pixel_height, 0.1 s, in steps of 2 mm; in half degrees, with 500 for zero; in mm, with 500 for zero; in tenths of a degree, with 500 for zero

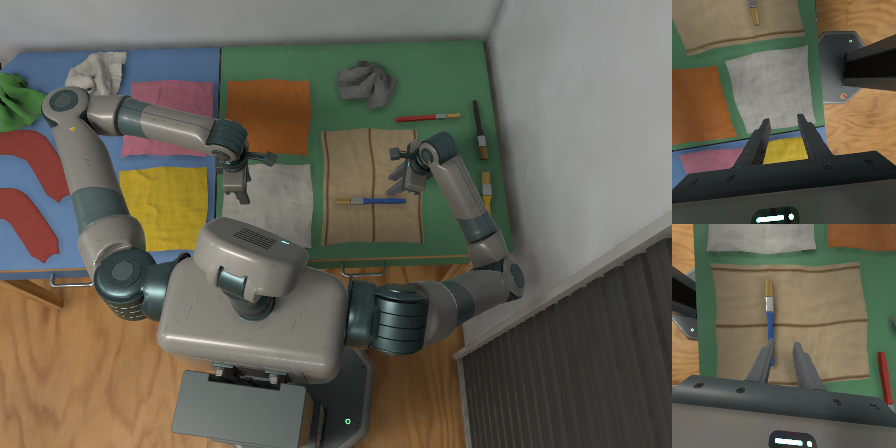R 165 1473 644, -32 94 7, 17 -1 98, 34. L -217 1344 574, 0 100 0, 0 0 -100, 50. Base. Camera 2357, 1 94 34, 100 -1 0

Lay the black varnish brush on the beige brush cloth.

R399180442501510499500 L244188506 B500500500
